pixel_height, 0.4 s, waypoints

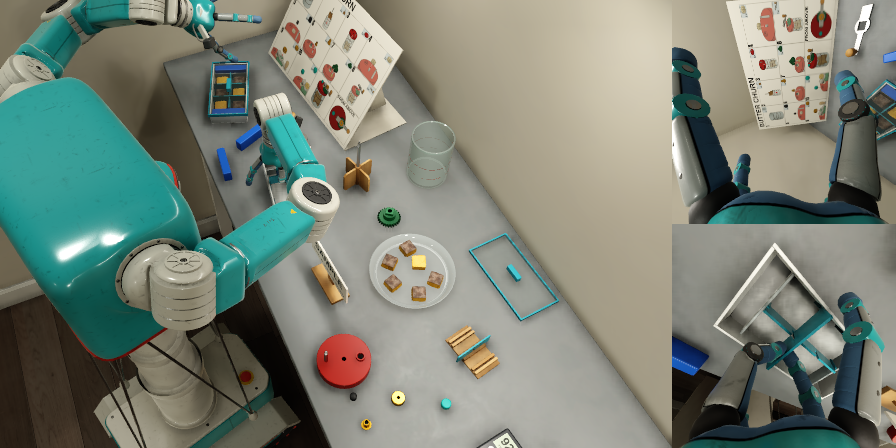R -124 1223 964, 1 100 -2, 25 -2 -97, 0, tips 0 -5 123, 75 0 121, 0 6 123, -76 0 121. L -216 944 1164, 70 57 42, -6 64 -77, 126, tips 0 73 123, 96 0 108, 0 -73 123, -96 0 108. Base. Camera 1272, 1 83 56, 100 -1 0

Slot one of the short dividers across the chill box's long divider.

R280177041t500510494i500500500m500484490r500500500 L234024329t500500500i501500500r499500500 B500500500
